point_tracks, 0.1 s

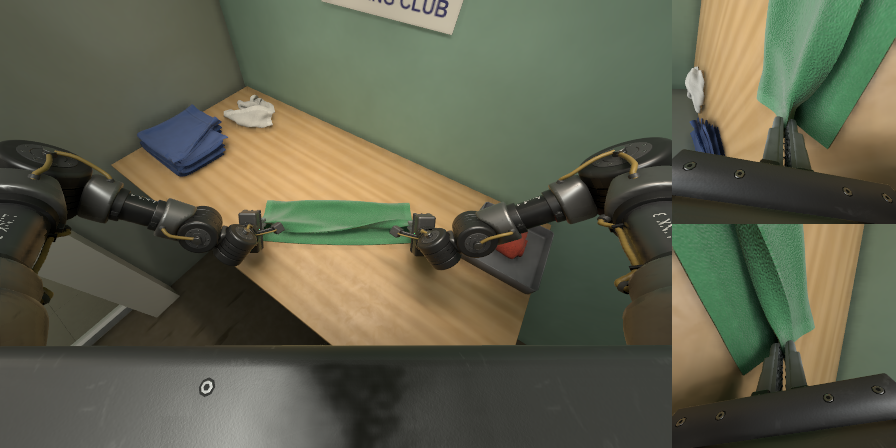R 236 6 759, 0 -25 97, 1 -97 -25, 6. L -230 -5 759, 0 -25 97, 0 97 25, 4. Base. Head 0 57. Camera 1533, 0 -54 -84
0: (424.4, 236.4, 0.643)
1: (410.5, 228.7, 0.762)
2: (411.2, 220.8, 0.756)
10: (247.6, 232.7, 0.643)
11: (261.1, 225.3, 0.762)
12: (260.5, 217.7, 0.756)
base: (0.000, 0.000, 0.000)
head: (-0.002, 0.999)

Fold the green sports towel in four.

0: (424.4, 238.5, 0.645)
1: (410.4, 230.2, 0.764)
2: (411.2, 221.9, 0.757)
10: (247.9, 235.2, 0.644)
11: (261.4, 226.2, 0.763)
12: (260.8, 219.5, 0.757)
